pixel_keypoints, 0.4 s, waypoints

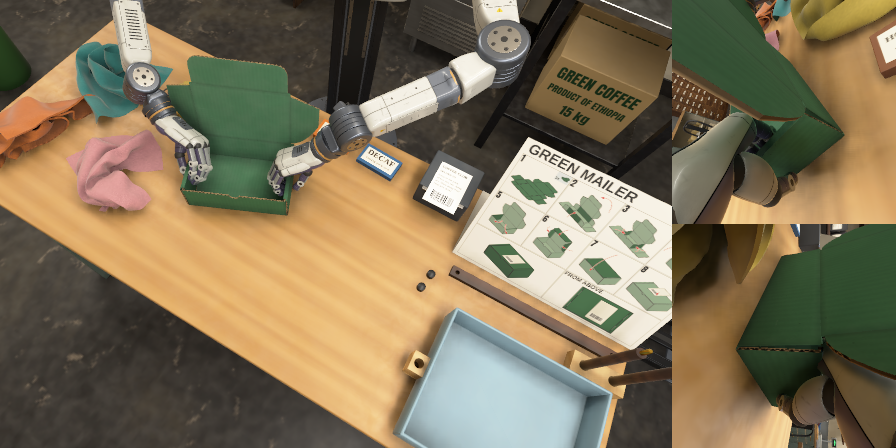R -330 -107 976, -9 95 31, 98 13 -12, 4, tips 8 41 123, 21 58 125, 4 61 124, -13 64 121, -29 66 110. L -104 -91 985, -16 63 76, 99 14 8, 14, tips 14 -34 123, 21 -62 124, 4 -64 123, -12 -63 121, -27 -66 109. Base. Camera 884, 7 -43 -90

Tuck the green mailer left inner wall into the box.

R357359517355436516361437517t509517493i499492497m500496499r500498500l501497500 L461376518462451491444445490t500504500i500503500m500502500r500499500l500499500 B500500500
